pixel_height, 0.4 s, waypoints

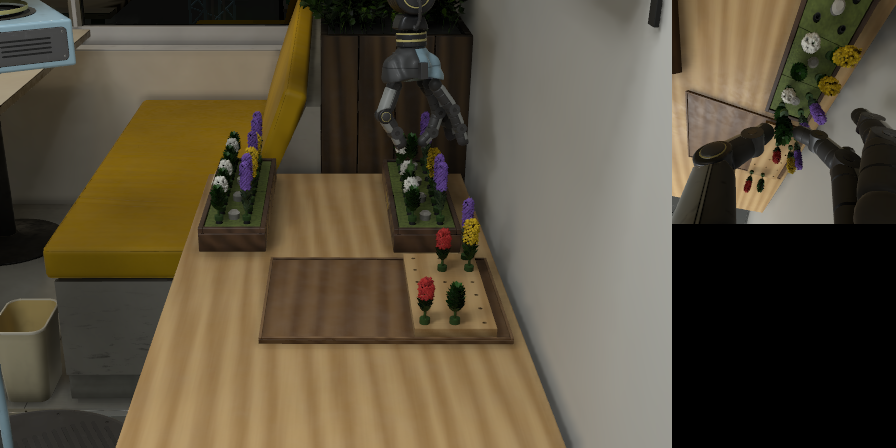R 152 560 1743, 3 99 -14, 95 1 31, 24, tips 0 -26 175, 30 96 175, 0 22 177, -30 94 176. Base. Camera 780, 0 39 92, 100 0 0

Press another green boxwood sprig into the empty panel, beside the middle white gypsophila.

R408120222501499500486t500508498i500499500m500488496r500500500 B500500500
